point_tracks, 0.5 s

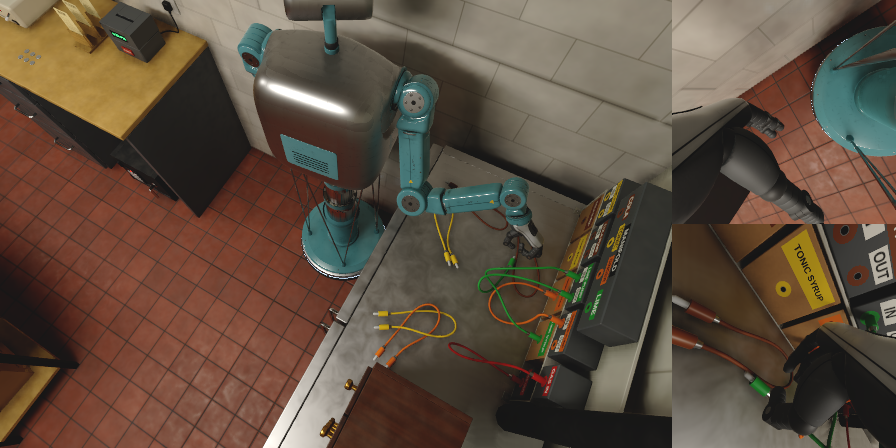R 538 86 1199, -15 62 77, 81 52 -26, 12, tips 17 28 107, 17 66 107, 6 43 74. L -151 -266 1882, -24 91 35, -16 32 -94, 96, tips 15 12 123, 21 -106 124, 4 -106 125. Base. Camera 2282, -5 -39 -92
0: (537.0, 227.1, 1.106)
1: (510.4, 248.8, 1.203)
2: (520.3, 254.6, 1.195)
3: (0.017, 0.028, 0.107)
4: (0.017, 0.066, 0.107)
5: (0.006, 0.043, 0.074)
10: (308.5, 141.2, 1.840)
11: (299.9, 168.6, 1.827)
12: (305.6, 164.0, 1.936)
13: (0.015, 0.012, 0.123)
14: (0.021, -0.106, 0.124)
15: (0.004, -0.106, 0.125)
base: (0.000, 0.000, 0.000)

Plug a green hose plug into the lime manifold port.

0: (532.3, 238.1, 1.118)
1: (506.0, 258.4, 1.215)
2: (515.6, 264.5, 1.206)
4: (0.017, 0.067, 0.108)
5: (0.006, 0.044, 0.074)
10: (308.4, 141.2, 1.840)
11: (299.9, 168.6, 1.827)
12: (305.6, 164.0, 1.936)
